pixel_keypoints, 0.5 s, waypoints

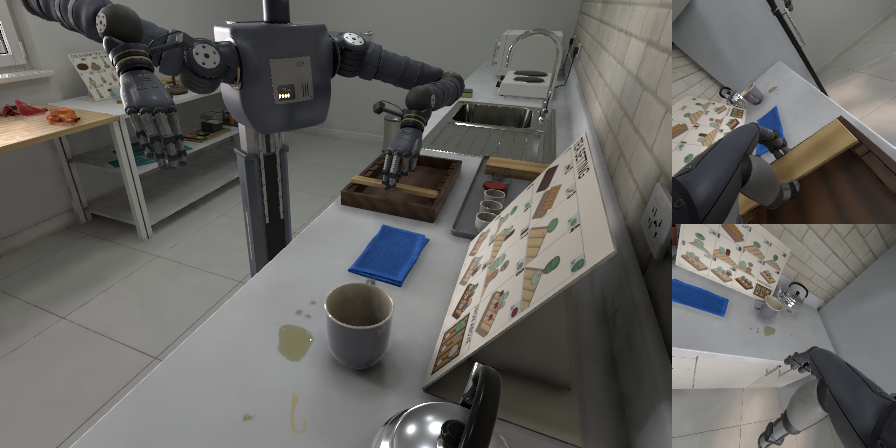R -299 -131 734, 0 88 48, 58 39 -71, 96, tips 15 -12 123, 21 106 124, 4 106 125, -13 107 122, -28 104 102. L 142 -102 1016, -7 94 34, 41 -28 87, 37, tips 15 -21 124, 24 -73 125, 6 -73 125, -10 -42 56, -22 -42 51. Base. Camera 1364, 0 -88 -48

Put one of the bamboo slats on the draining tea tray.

R319286500 L560372507557442500553447513t502480495i499510498m500510497r500500501l500500500 B500500500
